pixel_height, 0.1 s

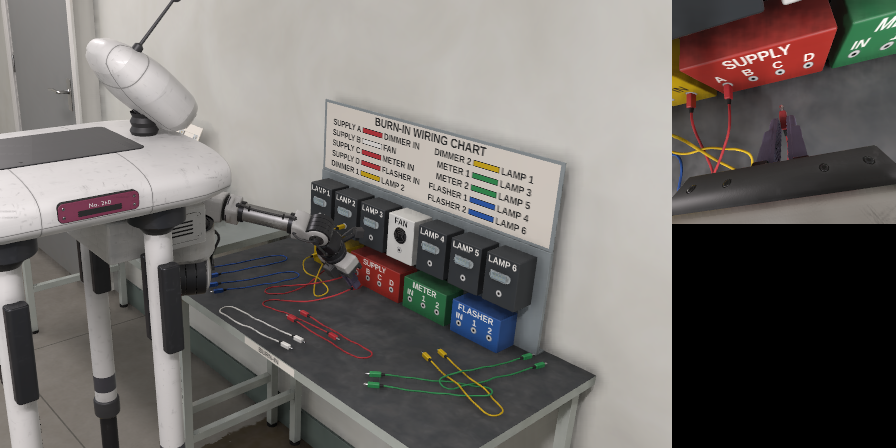R 79 863 1843, 43 82 38, 66 1 -75, 10. Camera 922, 1 35 94, 100 -4 0

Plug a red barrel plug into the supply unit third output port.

R360282050500500500490
